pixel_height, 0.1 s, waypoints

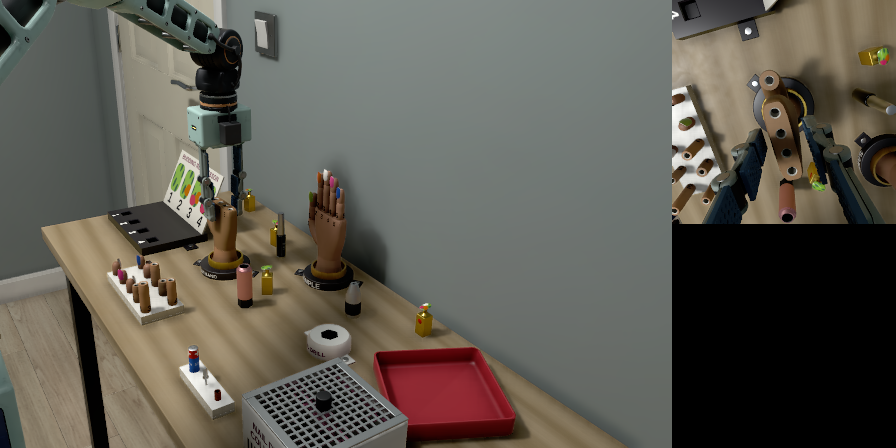R -191 445 1089, 0 100 0, 82 0 58, 41. Base. Camera 575, 1 40 92, 100 -3 0

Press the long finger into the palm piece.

R222203134500498501500 B500500500
